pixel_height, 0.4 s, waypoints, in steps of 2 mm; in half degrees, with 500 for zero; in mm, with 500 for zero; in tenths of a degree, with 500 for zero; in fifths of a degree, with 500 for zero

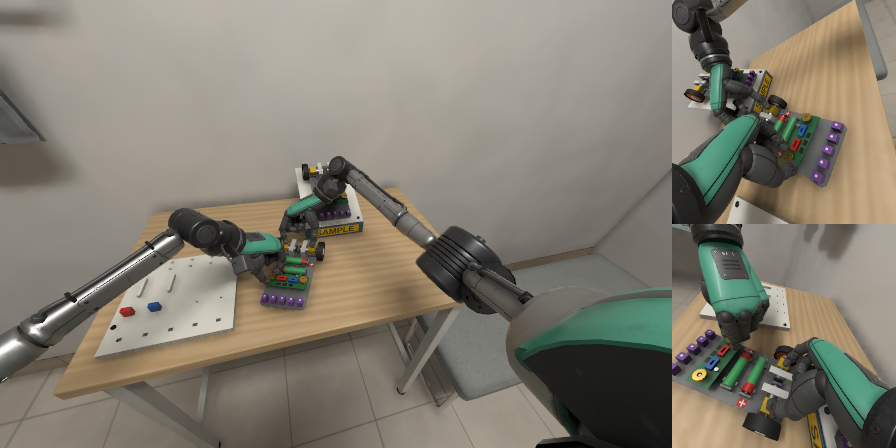R -84 444 470, -4 94 -33, -99 0 12, 36, tips 16 11 125, 15 82 125, 6 43 75, -10 40 66, -21 39 59. L -135 447 360, 0 100 0, -67 0 -74, 9, tips 19 -31 124, 15 -64 126, 6 -44 67, -10 -41 59, -22 -40 53. Base. Head -24 34. Camera 1346, 2 63 78, 100 -4 0

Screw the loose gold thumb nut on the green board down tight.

R299243446500500501499t495501499i500500500m500500500r500501500l500500500 L270273449500468501502t496500500i500500500m500501505r500501505l501500504 B500500500 E501500
